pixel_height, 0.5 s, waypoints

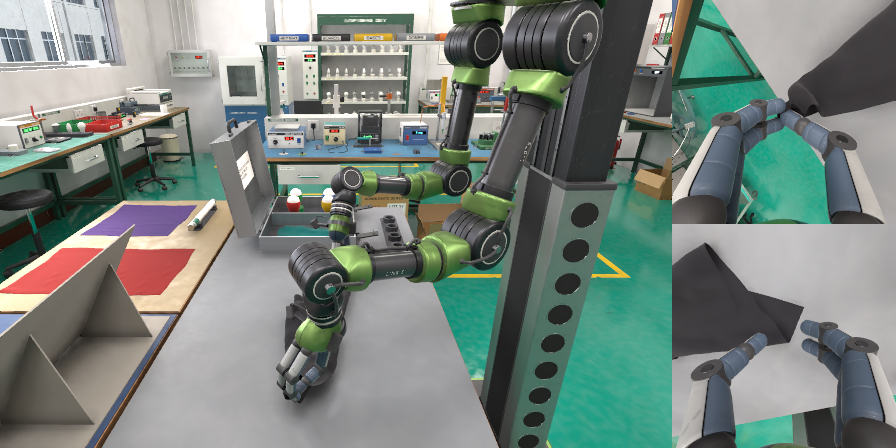R 4 553 1024, -3 100 1, 25 0 97, 37, tips 0 -28 145, 12 26 146, -12 27 146. L -74 542 542, -39 89 -24, 63 45 63, 0, tips 0 5 141, 12 -7 144, -12 -6 144. Base. Camera 634, 0 39 92, 100 1 0

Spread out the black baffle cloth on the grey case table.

R334278030499553496501t500499500i500500500m500500500 L295389092t500481489i500517492m500515492 B500500500
